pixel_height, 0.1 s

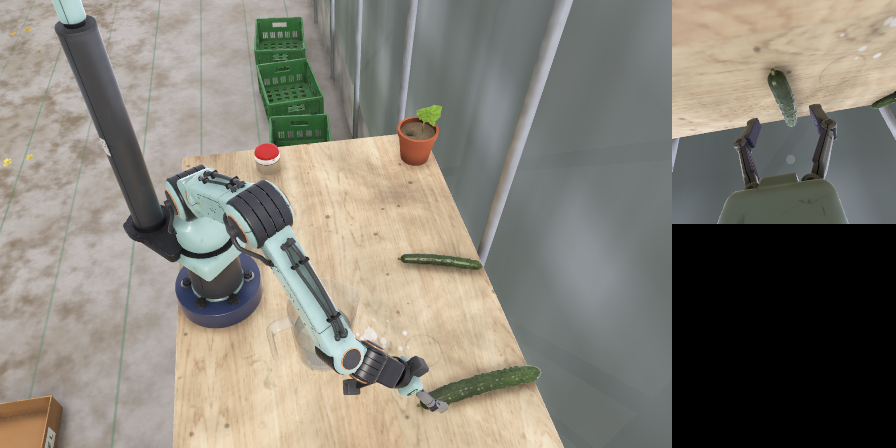R 160 845 400, 58 79 19, -32 0 95, 63. Camera 920, 0 74 67, 100 0 0

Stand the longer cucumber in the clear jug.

R430385075500500500500
